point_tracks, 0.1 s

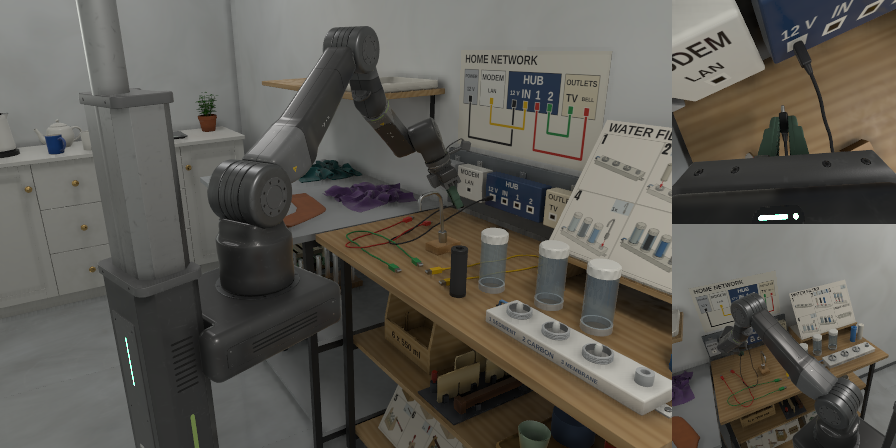R 348 -61 1544, 46 82 34, 14 32 -94, 11. Base. Camera 1344, -3 -94 -33
0: (439.8, 166.0, 1.502)
1: (454.4, 200.3, 1.558)
2: (458.2, 203.2, 1.529)
base: (0.000, 0.000, 0.000)

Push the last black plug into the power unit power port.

0: (438.1, 153.7, 1.496)
1: (452.6, 188.5, 1.551)
2: (455.7, 190.3, 1.533)
